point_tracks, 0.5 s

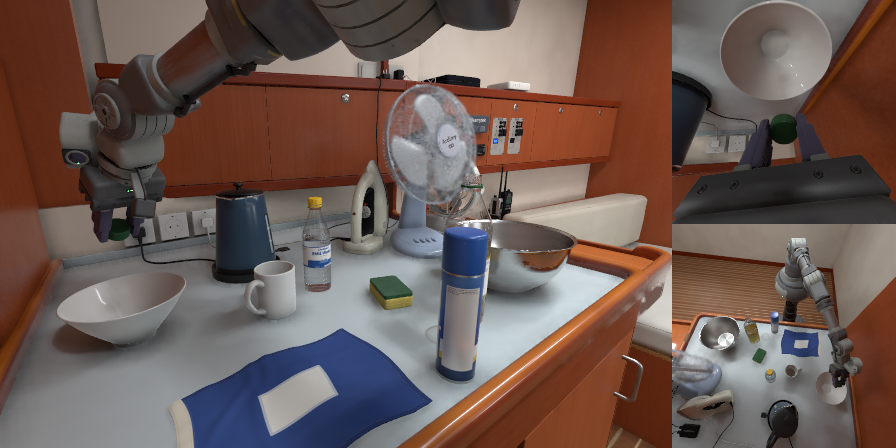R -361 7 523, -48 68 55, -58 21 -78, 35. Camera 331, -2 -97 -25
0: (125.3, 171.2, 0.458)
1: (134.5, 223.8, 0.545)
2: (96.8, 231.3, 0.502)

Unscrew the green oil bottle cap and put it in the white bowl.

0: (130.9, 205.7, 0.470)
1: (128.4, 254.6, 0.544)
2: (114.4, 258.3, 0.527)
